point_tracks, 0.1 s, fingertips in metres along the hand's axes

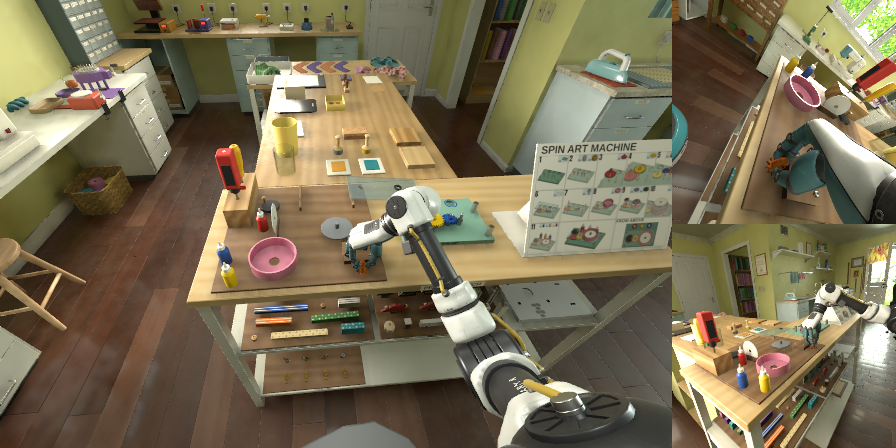R 67 101 740, 0 73 69, -99 -9 9, 10, tips 15 32 125, 24 57 126, 6 57 126, -10 40 66, -21 40 59. Base. Head -23 42. Camera 617, 0 -73 -69
0: (364.9, 229.2, 0.657)
1: (367.4, 263.4, 0.738)
2: (355.5, 262.2, 0.741)
3 thumb: (0.015, 0.032, 0.125)
4 index: (0.024, 0.057, 0.126)
5 middle: (0.006, 0.057, 0.126)
6 ring: (-0.010, 0.040, 0.066)
7 little: (-0.021, 0.040, 0.059)
base: (0.000, 0.000, 0.000)
head: (-0.399, 0.740)

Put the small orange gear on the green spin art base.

0: (364.9, 229.2, 0.657)
1: (366.9, 263.3, 0.738)
2: (356.1, 262.3, 0.741)
3 thumb: (0.015, 0.033, 0.124)
4 index: (0.023, 0.055, 0.125)
5 middle: (0.006, 0.054, 0.126)
